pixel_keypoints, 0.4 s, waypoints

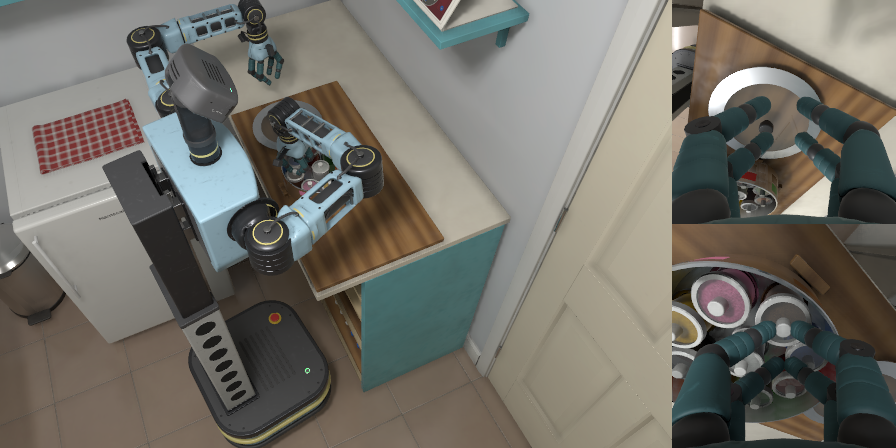R -110 -168 1660, 9 50 86, -90 -33 28, 10, tips 19 -13 131, 19 13 131, -19 8 129, -19 -7 129. L -209 -458 1800, 12 63 76, 65 -63 42, 21, tips 18 18 131, 19 -19 131, -19 -18 131, -19 18 131. Base. Camera 1337, -4 -58 -81

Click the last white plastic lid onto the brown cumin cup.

R455379509464420510458416508t500504499i500495498m500499500r500501500 L423228500438272501426285499t500500500i500500500m500500500r500500500 B500500500
